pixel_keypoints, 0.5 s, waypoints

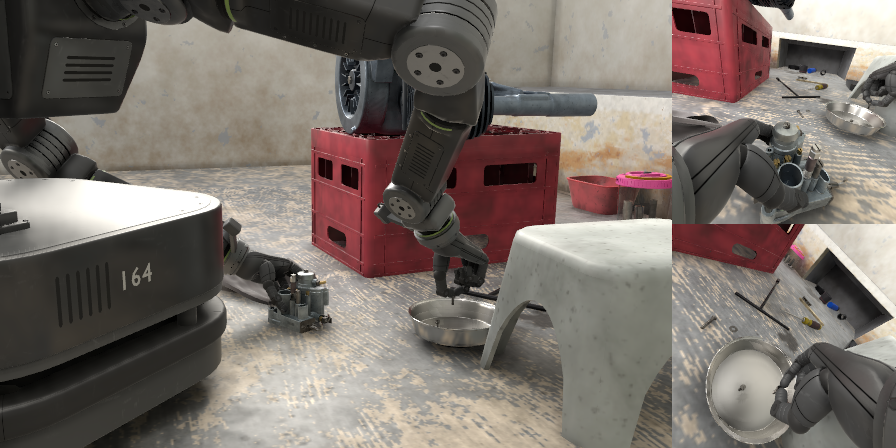R 181 112 1064, 0 98 21, 82 -12 56, 0, tips 15 30 90, 16 46 91, 5 37 56, -8 34 51, -18 34 46. L -64 128 1171, 56 76 -34, -67 16 -73, 64, tips 12 -5 105, 20 -81 105, 5 -81 105, -9 -36 47, -18 -35 43. Camera 409, 0 -98 -21

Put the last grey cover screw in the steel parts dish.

R618540510610655508621650511t500502499i500497499m500500500r500500500l500500500 L424531500446620505475605495t502467495i499513502m499523497r500501500l500500500
